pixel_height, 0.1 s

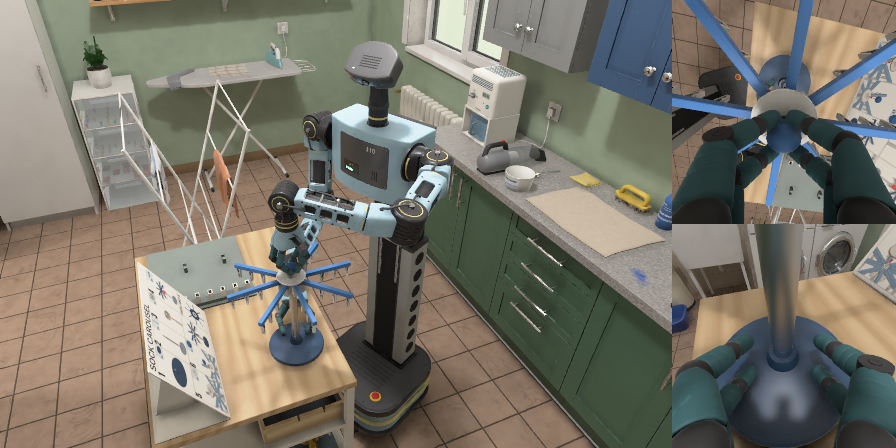R -132 1111 1031, 6 49 -87, -100 0 -6, 55, tips 19 -36 131, 19 36 131, -19 36 132, -19 -36 131. L -129 844 1012, 1 100 0, -84 1 -54, 4, tips 19 9 129, 19 -10 130, -19 -11 130, -19 11 130. Base. Camera 1155, 0 57 82, 100 1 0

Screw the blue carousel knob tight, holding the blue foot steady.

R295330040501499500501t500500500i500500500m500500500r500500501 L289266312500552500496t500497499i500505498m500505498r500495498 B500500500
